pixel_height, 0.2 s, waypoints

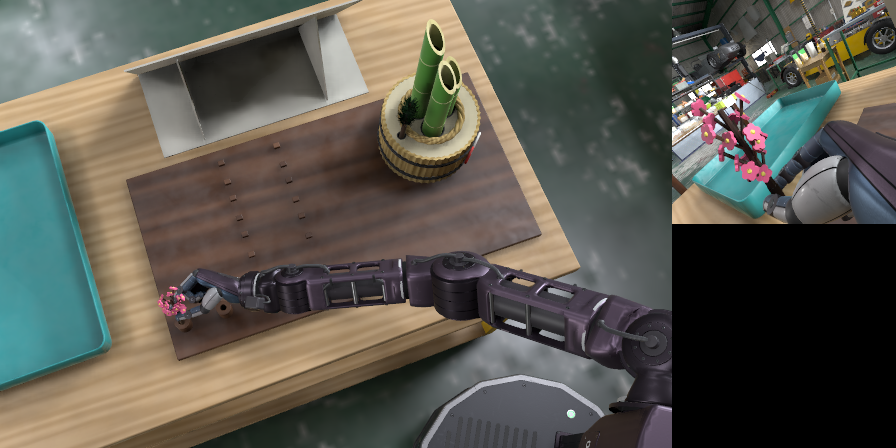R -247 1236 258, -76 31 -57, -60 0 80, 0, tips 13 29 104, 14 47 105, 5 37 56, -8 33 50, -18 33 45. Base. Camera 1354, 1 95 31, 100 -1 0

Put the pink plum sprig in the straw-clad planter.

R178308118500500500503t500497500i500504500m500500502r500500501l501500500 B499500500
